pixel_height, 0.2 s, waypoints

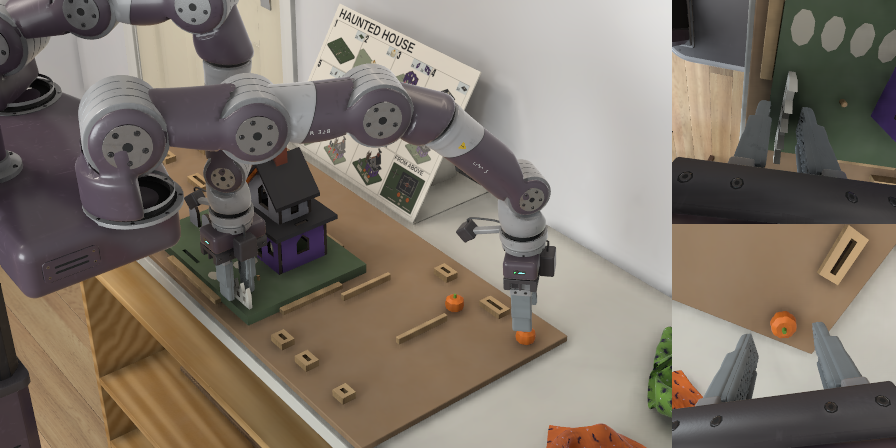R 272 1033 1359, 9 100 3, 26 -5 96, 55. L -178 1054 1460, 0 100 1, 80 0 60, 28. Base. Camera 1107, -1 54 84, 100 2 0

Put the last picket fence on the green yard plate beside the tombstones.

R524309074500500500500 L235281062500500500500 B500500500
